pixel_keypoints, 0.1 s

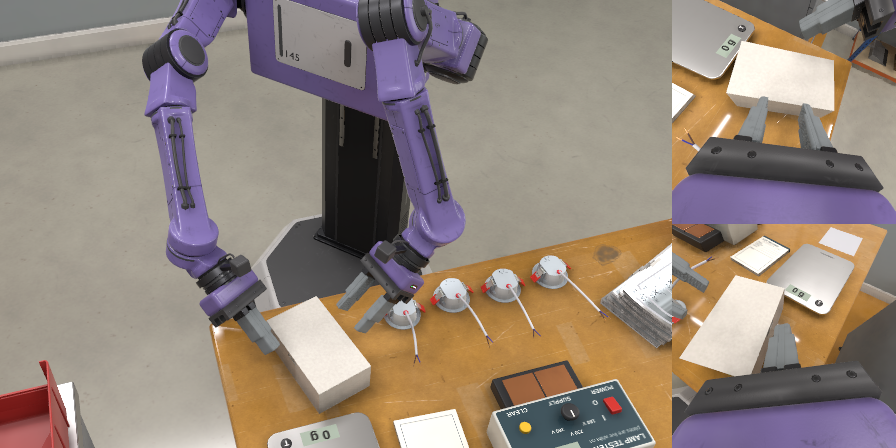R -110 196 1335, 59 81 4, -56 44 -70, 0. L 32 152 1381, -64 74 21, -54 -62 57, 44. Camera 1203, 1 -68 -73

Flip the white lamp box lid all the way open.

R388590500436674500428684500 L564555500507613500527652500
